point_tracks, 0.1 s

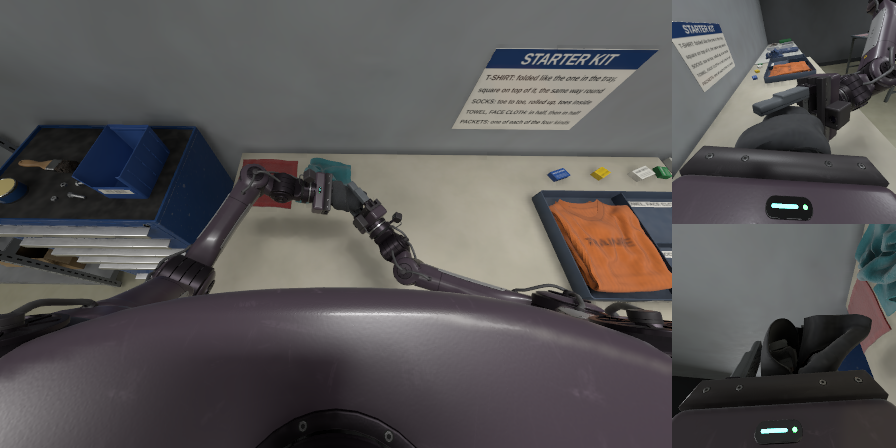R 37 -92 669, -61 -77 20, -25 43 87, 62. L 54 -77 664, 97 11 21, -5 97 -24, 11. Base. Head 0 63. Camera 814, 0 -45 -89
0: (373.3, 222.9, 0.645)
1: (351.9, 184.1, 0.633)
2: (343.6, 199.2, 0.705)
10: (312.9, 191.4, 0.638)
11: (352.9, 201.9, 0.660)
12: (353.3, 192.0, 0.667)
base: (0.000, 0.000, 0.000)
head: (-0.001, 1.100)

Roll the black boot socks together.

0: (372.7, 224.1, 0.640)
1: (355.2, 183.1, 0.636)
2: (346.6, 198.4, 0.707)
10: (312.9, 191.4, 0.638)
11: (352.9, 201.9, 0.660)
12: (353.2, 191.9, 0.667)
head: (0.001, 1.099)
